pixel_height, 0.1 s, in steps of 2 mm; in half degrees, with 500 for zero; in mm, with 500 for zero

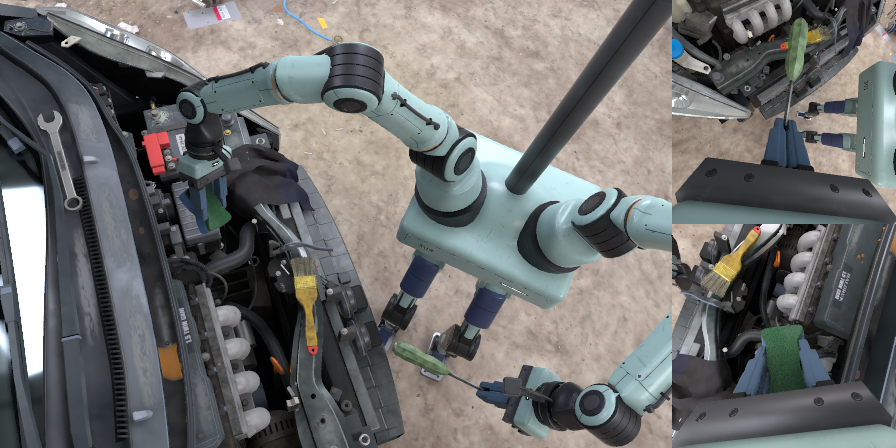R -158 1043 564, 3 89 -46, -61 -35 -71, 42. L 346 979 197, -42 86 29, 45 -8 89, 5. Camera 1982, 8 89 46, 100 -9 0

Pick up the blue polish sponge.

R210216485511485519498 L487392502500500500495
